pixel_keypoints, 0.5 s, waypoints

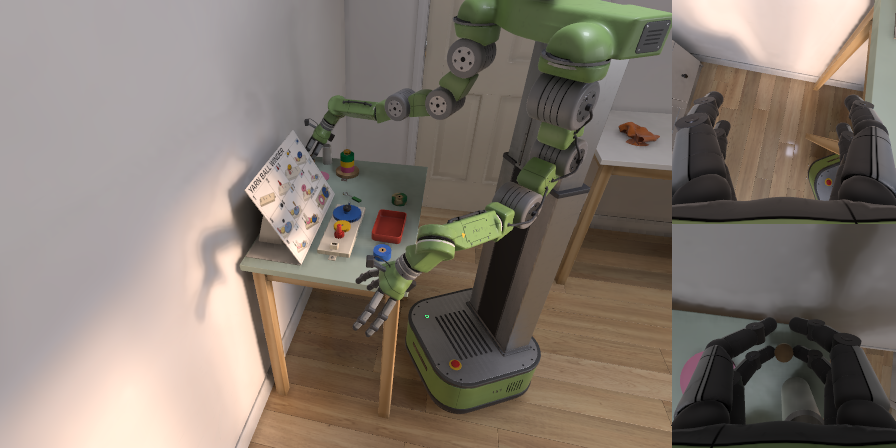R -117 -309 1837, -50 66 56, 10 -60 79, 12, tips 19 -15 146, 18 14 145, -18 17 147, -18 -18 146. L 70 198 1029, -57 63 53, 8 -60 80, 126, tips 18 74 147, 18 -74 147, -18 -74 147, -18 74 147. Base. Camera 902, -3 -80 -60

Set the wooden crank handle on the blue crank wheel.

R486359496472392498473389492t500501500i500499500m500494498r500505499 L559578500t500500500i500500500m500500500r500500500
